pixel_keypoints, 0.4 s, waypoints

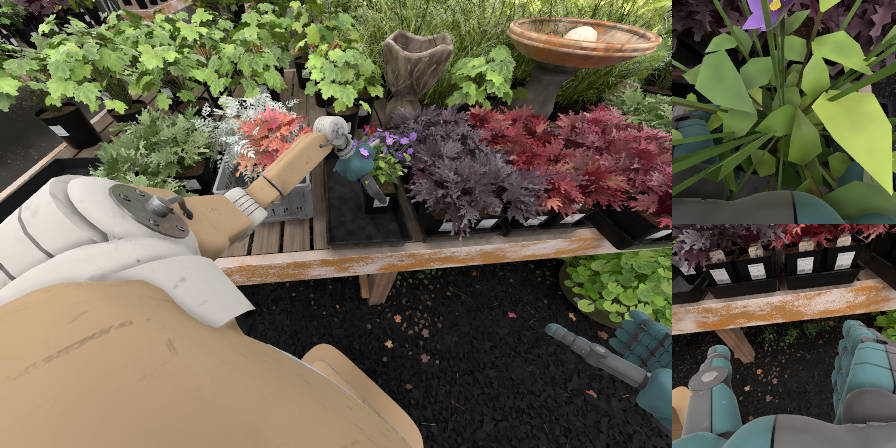R 588 247 502, -7 -37 93, 99 5 10, 156, tips 0 -96 181, 43 93 184, 14 93 184, -14 93 184, -43 93 184. L 138 -141 794, 58 43 69, 18 76 -62, 114, tips 0 71 181, 43 -69 184, 14 -69 184, -14 -69 184, -43 -69 184. Camera 1231, 0 -63 -78

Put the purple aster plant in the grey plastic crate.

R844745480728661485798661485 L520404489543453497533420485t500480501i500508501m500508501r500510501l500508501
